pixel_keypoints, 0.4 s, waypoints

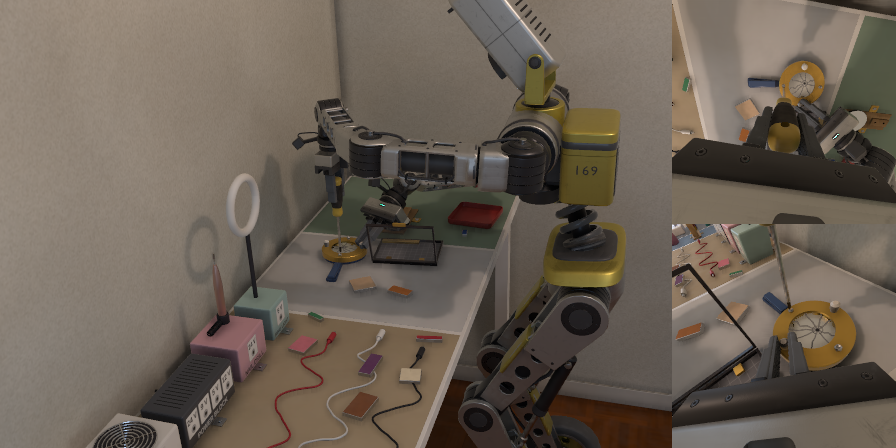R 70 46 2055, -57 75 -33, -72 -25 65, 13. L 1 -73 1958, 8 90 42, 43 -41 80, 33. Base. Camera 949, -8 -90 -42

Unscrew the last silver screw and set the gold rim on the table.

R551476501530531503523528499 L495386500503454490495456509 B500500500
